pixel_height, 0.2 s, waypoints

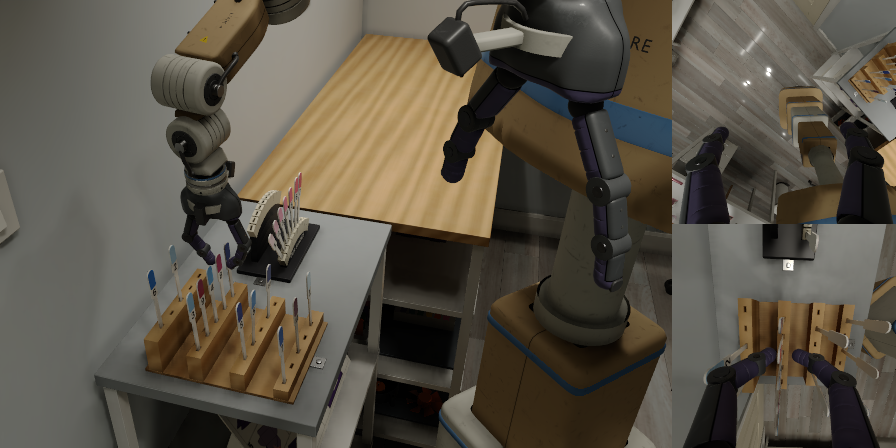R -172 618 843, 3 99 12, 96 0 -27, 18, tips 0 -17 146, 0 17 146. L 131 233 379, 0 100 0, -50 0 87, 126, tips 0 75 146, 0 -74 147. Base. Camera 770, 1 54 84, 100 -2 0

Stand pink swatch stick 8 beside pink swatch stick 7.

R220258152499500500492t500505500i500497500 L522210536500500500500 B500500501
